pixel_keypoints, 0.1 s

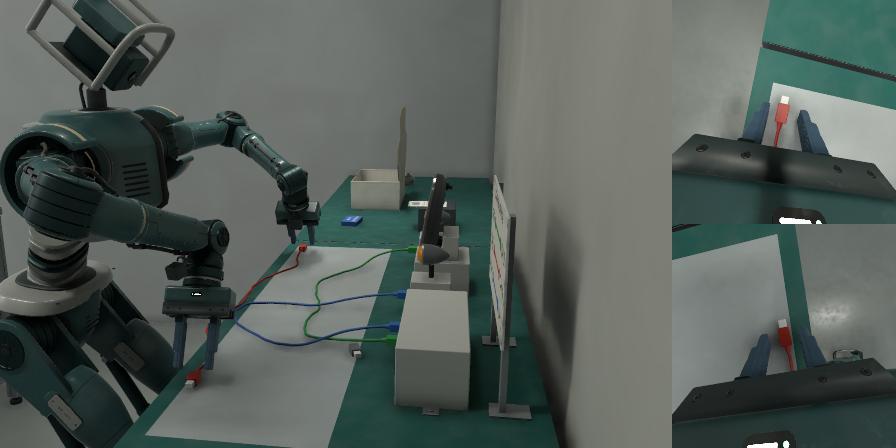R -231 224 1129, -5 96 -28, -99 -2 11, 40. L -90 41 1875, 9 72 69, 99 3 -17, 40. Base. Camera 519, -1 -97 -24

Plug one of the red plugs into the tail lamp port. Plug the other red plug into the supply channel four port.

R366608503376718503341715503 L460480502477529502455528502 B500500500
